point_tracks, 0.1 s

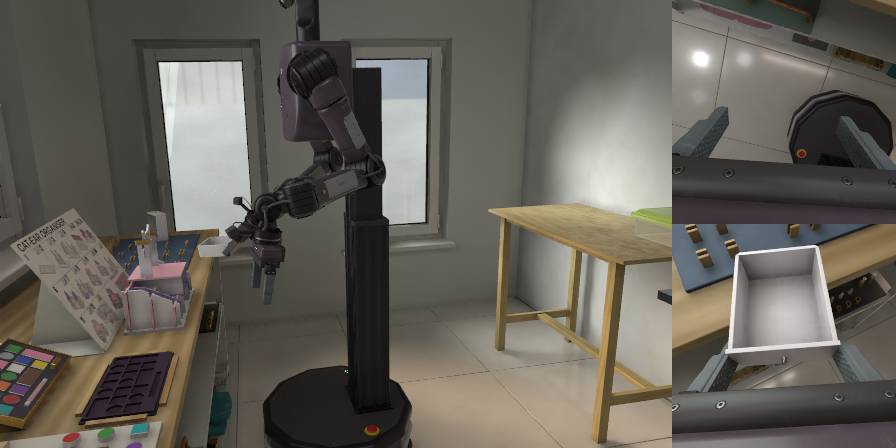R -358 78 1690, -63 67 38, 21 -32 92, 89. L -182 163 1191, -13 98 16, -36 -20 91, 110. Base. Camera 1251, -3 -97 -22
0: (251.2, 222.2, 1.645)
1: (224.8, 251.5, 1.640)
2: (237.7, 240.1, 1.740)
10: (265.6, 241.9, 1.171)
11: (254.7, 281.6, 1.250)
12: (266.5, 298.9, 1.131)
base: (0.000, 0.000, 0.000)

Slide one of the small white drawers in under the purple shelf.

0: (256.8, 227.6, 1.623)
1: (228.0, 253.9, 1.624)
2: (242.1, 245.4, 1.715)
10: (265.7, 242.1, 1.171)
11: (254.8, 281.8, 1.250)
12: (266.5, 299.0, 1.131)
